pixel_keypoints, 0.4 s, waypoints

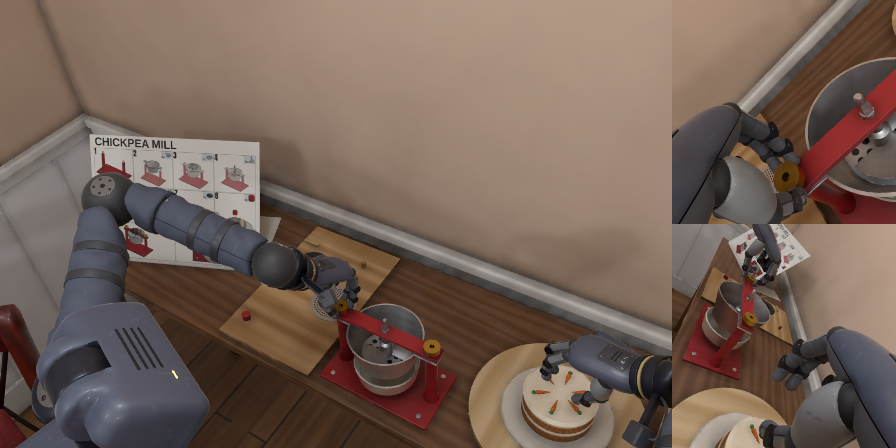R 343 240 989, -14 53 83, -65 -69 33, 36, tips 15 21 124, 24 73 126, 6 72 125, -10 40 66, -21 39 60. L 9 152 1230, 12 71 69, -70 55 -45, 19, tips 17 -29 124, 24 -63 126, 5 -64 125, -9 -41 58, -21 -40 52. Camera 1096, -9 -74 -67

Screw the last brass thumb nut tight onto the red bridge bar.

R763693500739757500713718499t500500500i500501500m499500500r500500500l500500500 L494554502496624506508616496t499471489i497519493m500514494r499497498l500499499
